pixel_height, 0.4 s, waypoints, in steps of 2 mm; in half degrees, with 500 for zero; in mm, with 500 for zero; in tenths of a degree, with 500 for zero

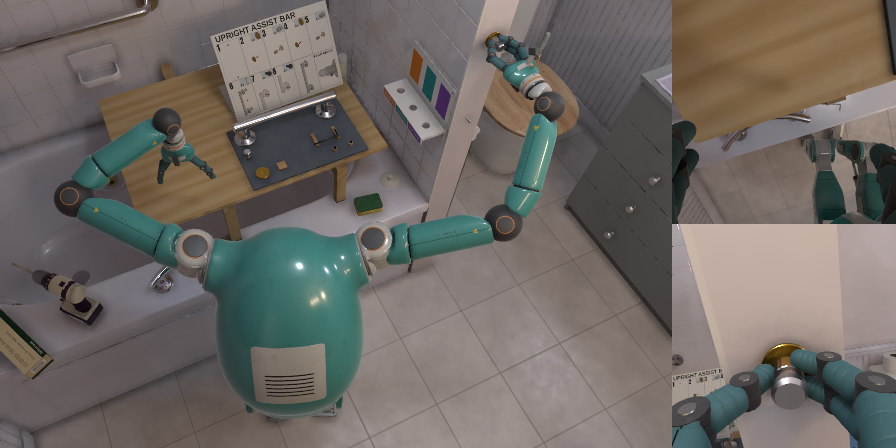R 436 1003 1170, -41 -1 91, 91 10 40, 13, tips 0 -15 145, 12 13 146, -12 19 146. L -415 1356 998, 0 100 0, 100 0 7, 126, tips 0 75 145, 12 -74 147, -12 -74 147. Base. Camera 2329, 2 85 53, 100 -2 0

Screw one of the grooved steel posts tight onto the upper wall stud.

R497043663455499599487t500519492i500488495m500485495 L185175486500500500500 B499500500
